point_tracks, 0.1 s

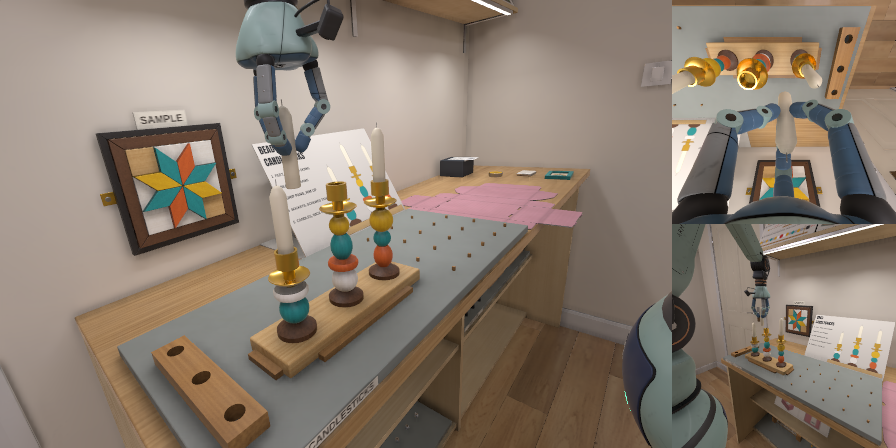R -60 -103 418, 9 95 30, -96 17 -25, 14, tips 0 -13 145, 14 8 145, -14 7 146. Base. Camera 1109, -9 -95 -31
0: (274.5, 36.3, 0.382)
1: (301.0, 140.8, 0.423)
2: (274.6, 143.6, 0.414)
3: (0.000, -0.013, 0.145)
4: (0.014, 0.008, 0.145)
5: (-0.014, 0.007, 0.146)
base: (0.000, 0.000, 0.000)

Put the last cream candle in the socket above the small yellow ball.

0: (306.3, 29.6, 0.393)
1: (325.1, 132.3, 0.432)
2: (310.2, 134.0, 0.427)
3: (0.000, -0.004, 0.140)
4: (-0.001, 0.001, 0.137)
5: (0.002, 0.001, 0.137)
